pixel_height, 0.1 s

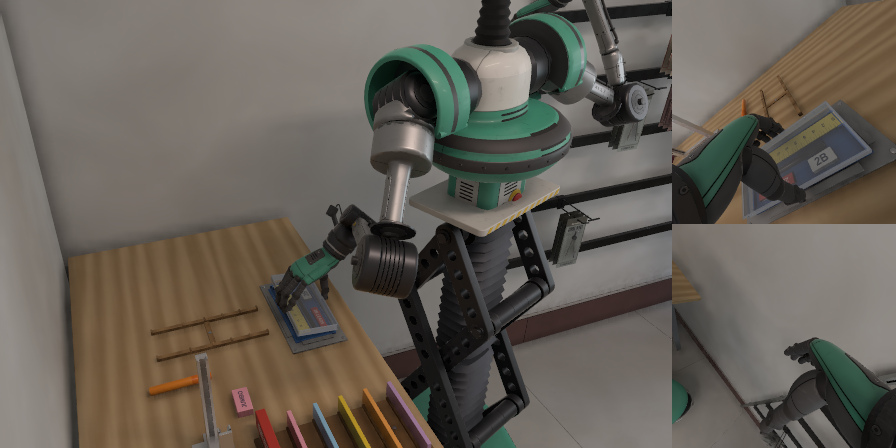R 481 414 1617, 0 100 0, -68 0 73, 96, tips 15 -12 123, 21 106 124, 4 106 125, -13 107 122, -28 104 102. L -69 858 1155, -9 100 0, 93 9 36, 87, tips 15 4 124, 21 -98 125, 4 -99 125, -13 -99 122, -27 -94 107. Base. Camera 901, 0 50 87, 100 -1 0

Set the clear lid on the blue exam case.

R523048487t500500500 L302297041500500504485t500483502i500508502m500504501r500502500 B500500500
